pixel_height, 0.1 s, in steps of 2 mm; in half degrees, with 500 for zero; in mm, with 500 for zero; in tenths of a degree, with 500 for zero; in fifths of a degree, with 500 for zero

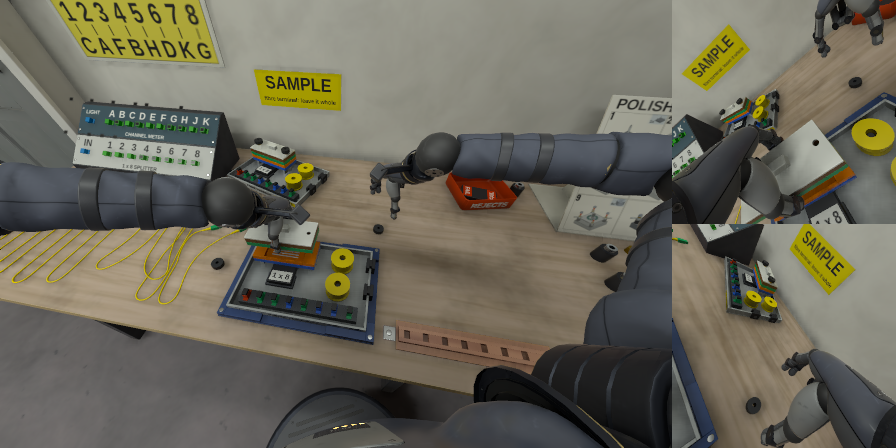R 126 418 456, 0 100 0, -34 0 94, 85, tips 14 -3 124, 23 97 125, 6 97 125, -10 41 66, -22 39 59. L -125 432 356, 0 100 0, -18 0 -98, 65, tips 15 -6 125, 23 -86 125, 6 -86 126, -10 -43 56, -22 -42 51. Base. Head -15 48. Camera 1332, 0 74 67, 100 0 0

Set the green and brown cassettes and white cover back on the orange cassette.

R383201457500500500488t501509500i500490500m500491500r500500500l500500500 L282233450500500500485t500483499i500508500m499509499r500501500l500500500 B500500500
